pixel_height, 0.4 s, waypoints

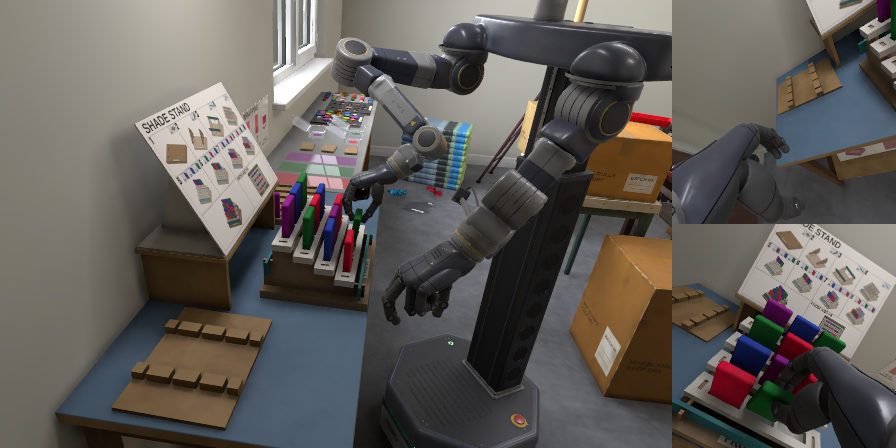R 75 475 931, -20 97 -15, -97 -17 15, 12, tips 15 32 124, 24 60 125, 7 60 125, -10 43 56, -22 42 51. L 154 462 567, 0 100 0, 98 0 18, 58, tips 15 -10 124, 24 -84 126, 7 -83 126, -10 -40 66, -21 -39 60. Base. Camera 644, 2 47 88, 100 -5 0

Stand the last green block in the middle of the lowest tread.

R356218160500503495488t501518494i498493498m499491496r500500501l500500500 L415311182500500500501t500500500i500500500m500500500r500500500l501500500 B500500500
